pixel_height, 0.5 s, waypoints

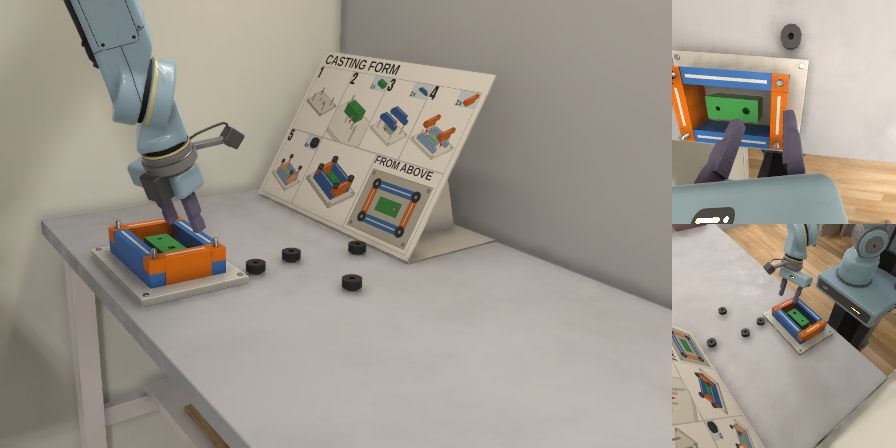R -180 295 881, 23 93 28, 78 -1 -63, 46. Camera 390, 1 31 95, 100 -4 0

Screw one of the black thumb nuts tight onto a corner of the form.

R202218095493444504500
